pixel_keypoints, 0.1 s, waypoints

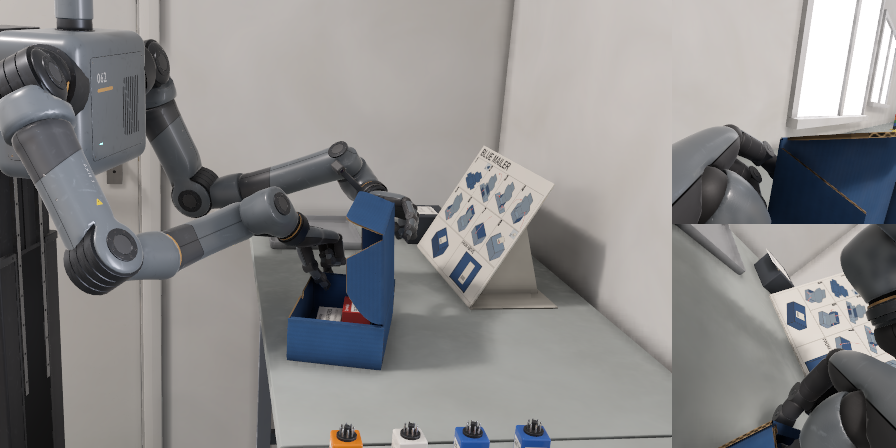R -15 110 1602, 30 91 27, 60 -40 69, 0, tips 14 35 122, 24 52 124, 6 45 64, -14 43 56. L 106 29 1536, -12 78 -62, -89 19 42, 36, tips 16 -10 123, 27 -81 125, 6 -44 75, -13 -40 67. Base. Camera 600, 5 -96 -27

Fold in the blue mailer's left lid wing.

R474507502488593501495586501t507519493i499481491m500500500r500499500 L562449507545523506569516508t504499500i500501500m500500501r500500501 B500500500
